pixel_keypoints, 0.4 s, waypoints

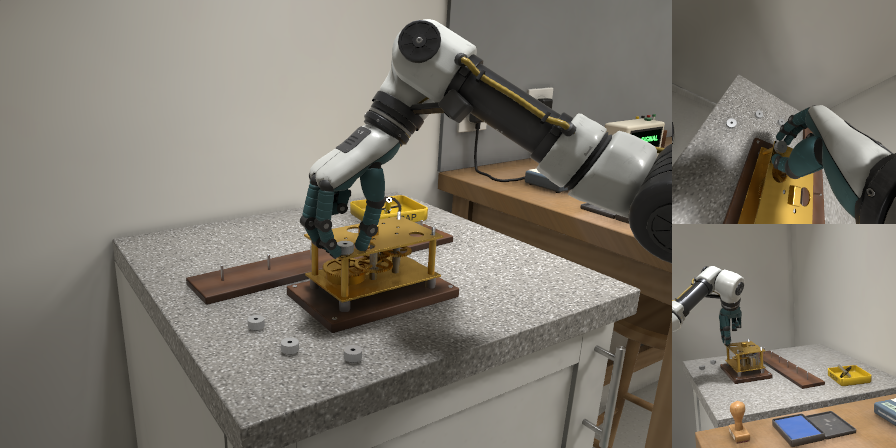R 13 22 718, 0 94 33, -93 13 -35, 22, tips 15 28 124, 23 65 125, 6 65 125, -10 40 65, -22 39 58. Base. Camera 1227, 0 -95 -32

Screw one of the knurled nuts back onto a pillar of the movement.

R508378501517519506499530494t499503500i500492500m500498500r500500500l500500501 B500500500
